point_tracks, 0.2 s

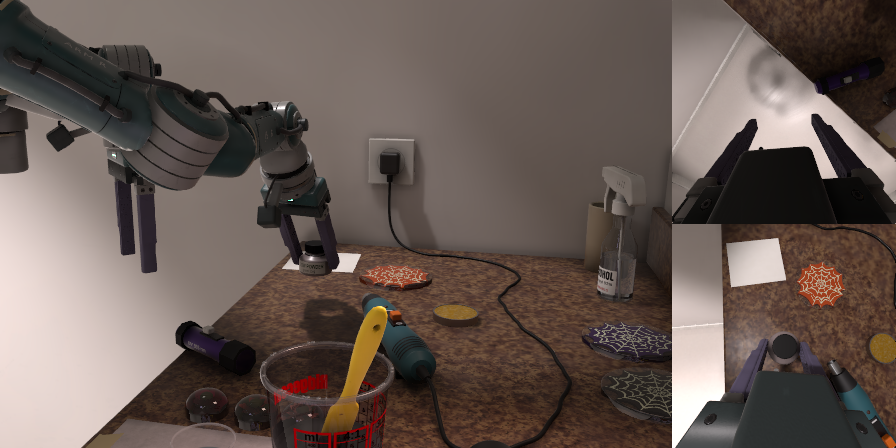R -30 48 1012, 20 73 65, 92 10 -39, 46. L -252 38 898, 0 97 24, 53 21 -82, 80. Camera 359, 0 -97 -24
0: (294.2, 192.9, 0.934)
1: (293.5, 253.8, 1.025)
2: (334.9, 259.2, 0.999)
10: (130.4, 159.0, 0.869)
11: (149.0, 262.6, 0.856)
12: (125.7, 243.6, 0.939)

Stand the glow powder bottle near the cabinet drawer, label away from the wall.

0: (295.7, 203.7, 0.962)
1: (290.4, 262.7, 1.050)
2: (326.7, 265.5, 1.037)
10: (130.5, 159.2, 0.869)
11: (148.9, 262.7, 0.856)
12: (125.7, 243.8, 0.939)
